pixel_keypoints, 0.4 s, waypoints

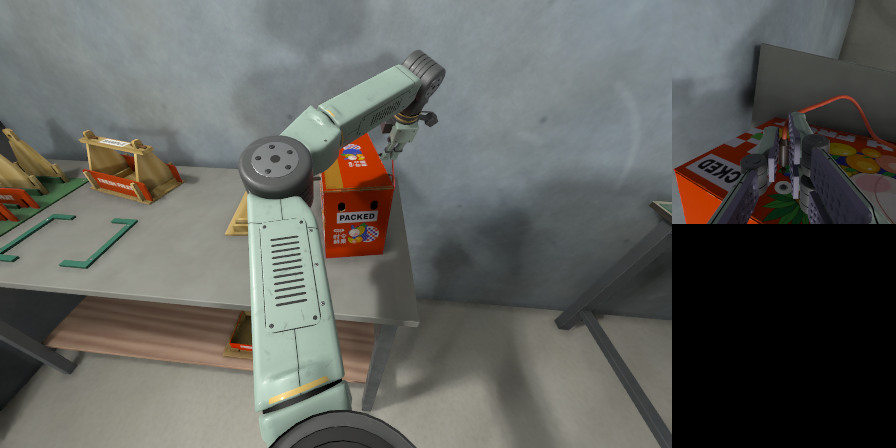R 153 -206 730, -5 33 94, 9 94 -33, 8. Camera 497, 0 -76 -65

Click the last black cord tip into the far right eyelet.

R557348498545388497546397500
